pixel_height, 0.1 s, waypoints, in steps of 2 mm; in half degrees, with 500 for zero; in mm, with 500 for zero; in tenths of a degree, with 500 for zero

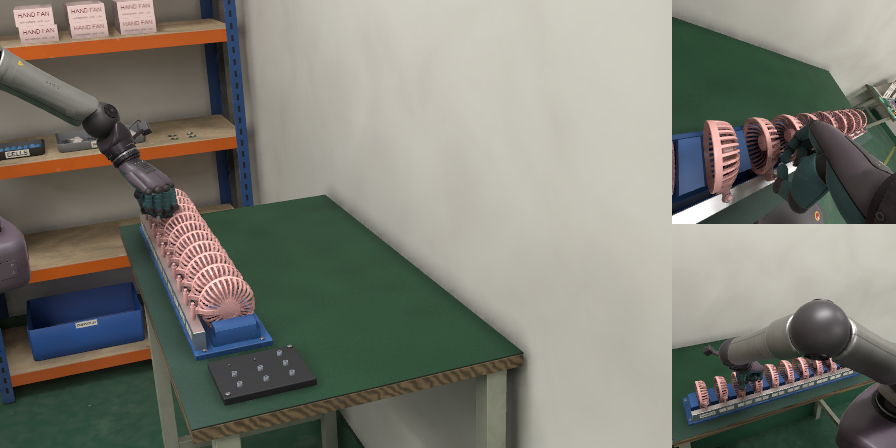R -400 545 1671, -3 100 3, 89 5 -45, 0, tips 18 34 107, 19 52 108, 6 44 69, -10 40 61, -20 38 56. Base. Camera 1408, -2 32 95, 100 5 0

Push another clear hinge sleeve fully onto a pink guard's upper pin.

R154221429t501505498i501498498m500500501r500500500l500501500 B500500500
